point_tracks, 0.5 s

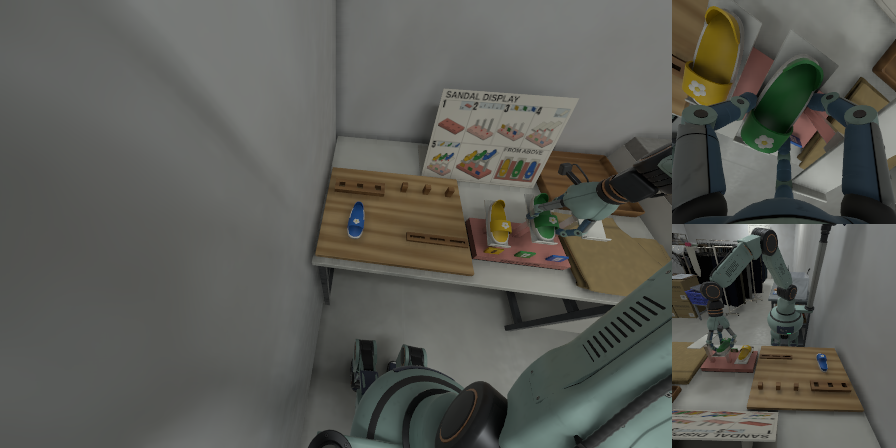R 587 -19 621, 0 32 95, 99 10 -3, 64, tips 0 -42 147, 33 18 146, -35 20 146. Base. Camera 1465, 0 -52 -85
0: (594.1, 197.7, 0.507)
1: (531.2, 214.7, 0.623)
2: (562.3, 217.6, 0.620)
3: (0.000, -0.042, 0.147)
4: (0.033, 0.018, 0.146)
5: (-0.035, 0.020, 0.146)
base: (0.000, 0.000, 0.000)

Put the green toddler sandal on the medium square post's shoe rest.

0: (596.1, 196.7, 0.503)
1: (525.9, 213.3, 0.619)
2: (570.3, 217.5, 0.615)
3: (0.000, -0.059, 0.146)
4: (0.050, 0.028, 0.146)
5: (-0.050, 0.029, 0.146)
